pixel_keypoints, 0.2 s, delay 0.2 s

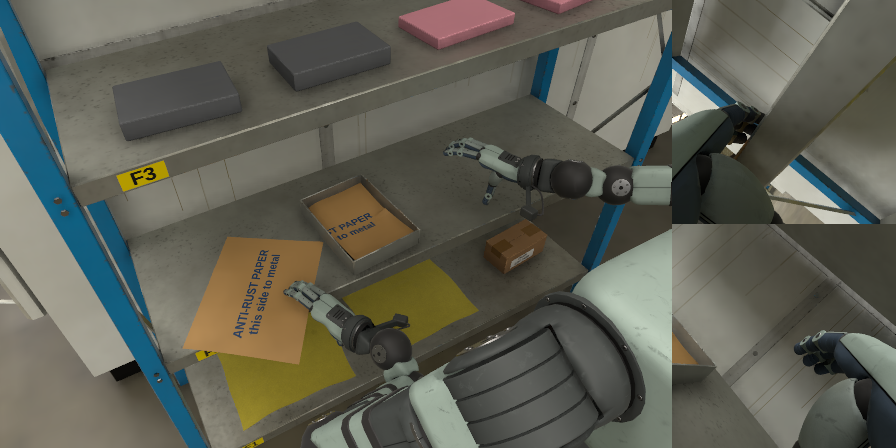R 257 -93 1049, -51 31 80, -62 -78 -9, 81, tips 12 -24 95, 18 102 96, 3 103 97, -10 104 94. L -40 177 1024, -45 29 84, 62 78 6, 81, tips 13 32 89, 18 -110 90, 4 -109 92, -11 -111 88. Camera 1336, -6 -72 -69

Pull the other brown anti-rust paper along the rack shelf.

R674392501t501499500i500500500m500500500r500500500 L511631469495670475465608471t500499501i500500500m499501501r500500500
